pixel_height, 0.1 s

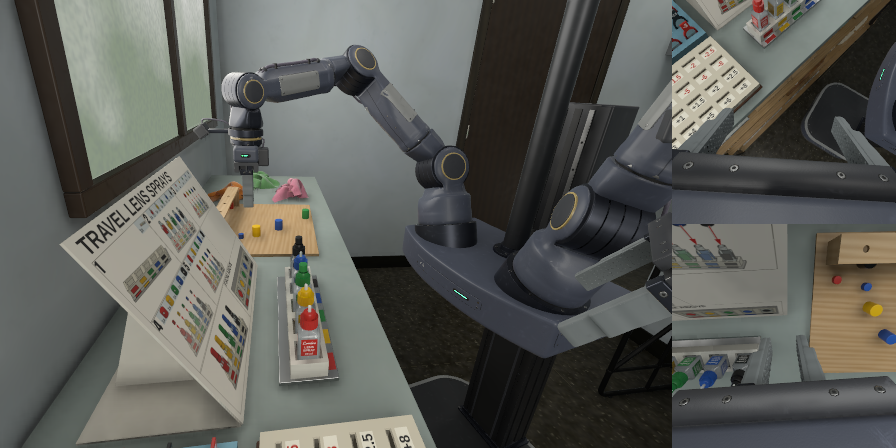R -180 235 710, 0 100 0, -21 0 98, 27. L 255 176 276, -45 81 38, 64 0 77, 110. Base. Camera 410, 2 37 93, 100 -6 0

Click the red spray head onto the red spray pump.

R237194166500498500500 L585299234500500500500 B500500500
